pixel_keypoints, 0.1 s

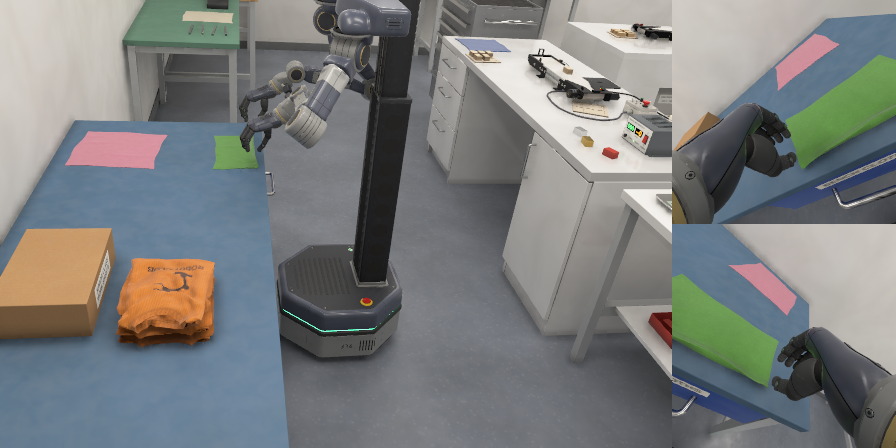R -310 -388 2240, -29 83 47, -95 -17 -27, 24, tips 15 27 124, 21 66 125, 4 66 125, -13 67 122, -28 69 109. L -275 -258 2033, -29 83 48, 95 17 27, 24, tips 15 -27 124, 21 -66 126, 4 -67 125, -12 -67 122, -28 -69 109. Base. Camera 1727, 7 -85 -52

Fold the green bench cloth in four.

R415287492417335493403332493t500499500i500501500m500500500r500500500l500500500 L417324491419376493403373492t500501500i500500500m500500500r500500500l500500500 B500500500
